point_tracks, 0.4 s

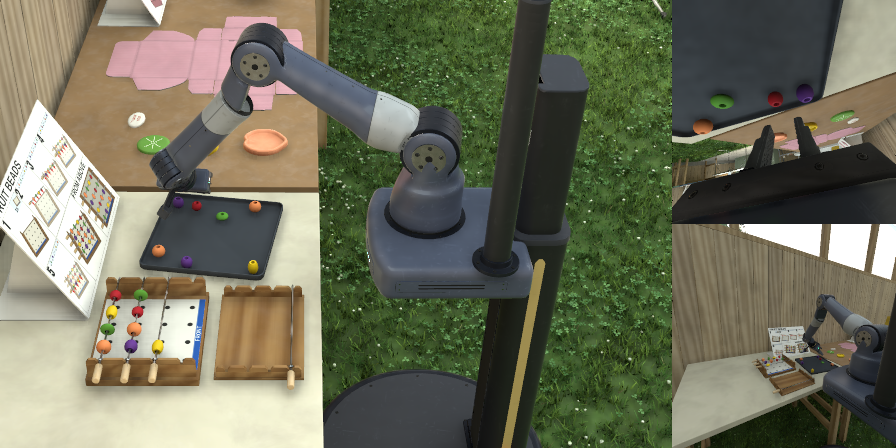R -322 -82 2284, 7 15 99, -99 -9 9, 31. Base. Camera 1376, 2 -80 -60
0: (181.2, 176.5, 2.165)
1: (204.0, 187.8, 2.281)
2: (182.1, 185.9, 2.286)
base: (0.000, 0.000, 0.000)

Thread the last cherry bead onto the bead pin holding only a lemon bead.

0: (182.7, 189.6, 2.187)
1: (205.3, 200.1, 2.303)
2: (183.6, 198.2, 2.307)
